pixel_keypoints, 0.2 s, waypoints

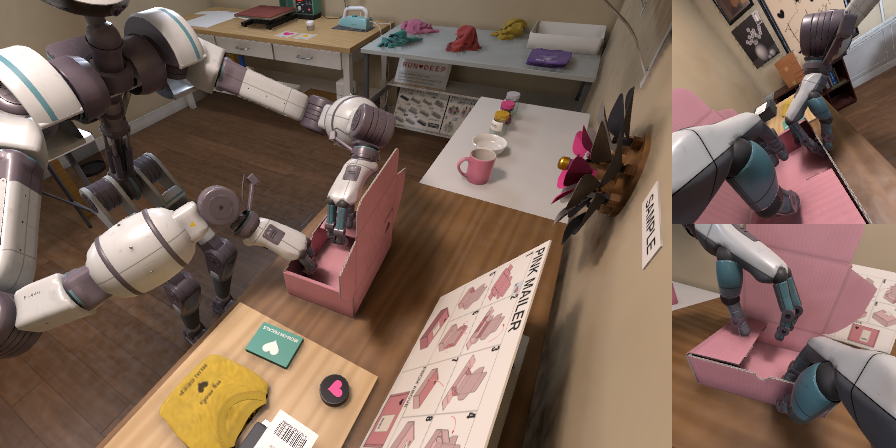R -81 89 893, 25 49 83, 85 30 -43, 0, tips 21 50 152, 29 66 154, 6 69 153. L 18 14 864, -1 85 53, 38 -49 78, 51, tips 21 -20 154, 30 -91 154, 6 -92 154. Base. Camera 698, -6 -74 -67

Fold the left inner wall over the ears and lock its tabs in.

R449519503463551503470555503t504522491i500483492m501493497 L507425483513482485503503497t500492499i500504500m500505500
